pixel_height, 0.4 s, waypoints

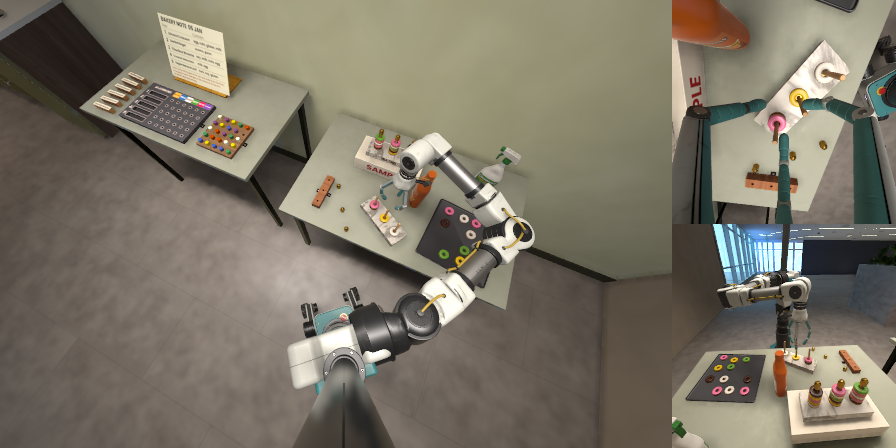R 245 864 450, 0 100 1, -71 0 -70, 58, tips 0 -35 199, 30 18 199, -31 18 199. Base. Camera 1038, 0 93 37, 100 0 0

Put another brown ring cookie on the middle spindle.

R432214135499510500501t500500500i500500500m500501500 B500500500
